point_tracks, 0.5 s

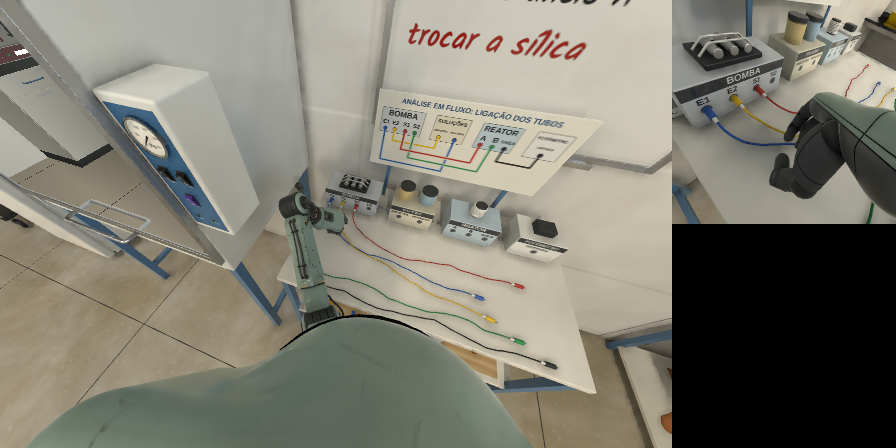R -26 6 888, -11 33 94, 99 0 12, 12, tips 22 34 129, 23 79 130, 8 52 89, -14 49 80. Base. Camera 756, 0 -62 -79
0: (331.3, 213.3, 0.776)
1: (324.3, 224.6, 0.886)
2: (332.4, 224.6, 0.890)
3: (0.022, 0.034, 0.129)
4: (0.023, 0.079, 0.130)
5: (0.008, 0.052, 0.089)
6: (-0.014, 0.049, 0.080)
base: (0.000, 0.000, 0.000)

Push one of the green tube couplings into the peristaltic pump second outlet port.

0: (325.0, 224.9, 0.749)
1: (316.5, 237.7, 0.854)
2: (324.3, 235.0, 0.864)
5: (0.007, 0.053, 0.089)
6: (-0.014, 0.049, 0.079)
